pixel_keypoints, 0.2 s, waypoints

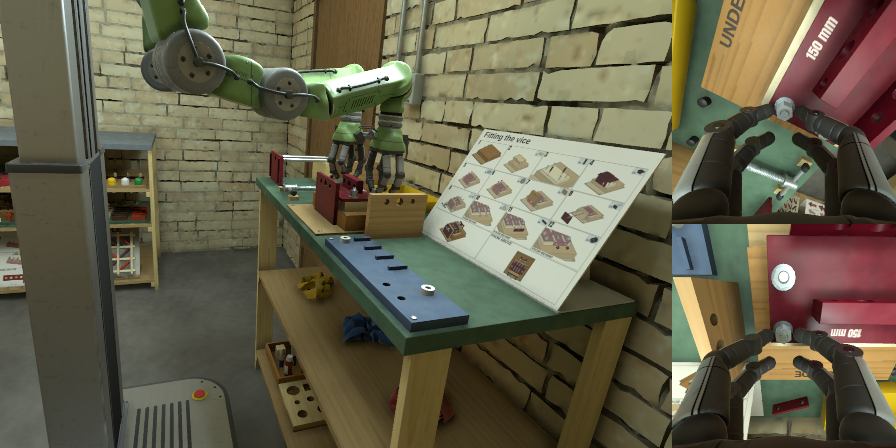R 116 -91 1025, -9 95 29, -38 -30 87, 22, tips 19 -19 146, 18 19 147, -18 19 147, -18 -19 147. L 29 -141 1171, -8 95 29, -65 17 -74, 22, tips 18 19 146, 18 -19 147, -18 -19 147, -18 18 146. Base. Camera 1153, 8 -95 -29

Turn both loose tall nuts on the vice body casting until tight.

R551373500548447504542443496t500505500i500495500m500495500r500505500 L513362500505427503513425497t500495500i500505500m500505500r500496500 B500500501
